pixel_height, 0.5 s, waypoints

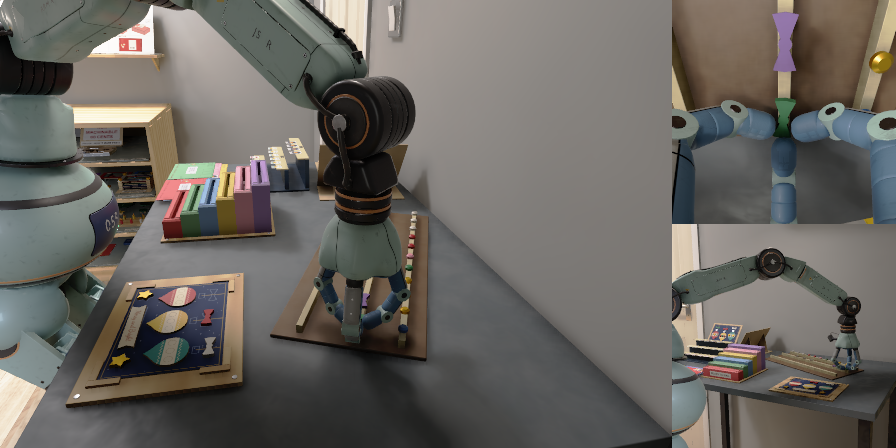R 31 317 411, 0 100 0, 75 0 -66, 11, tips 0 -16 133, 12 8 133, -9 5 131. Base. Camera 336, 1 40 92, 100 -2 0

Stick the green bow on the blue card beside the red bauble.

R351306047500515500489t500503499i498497498m500500500 B500500500
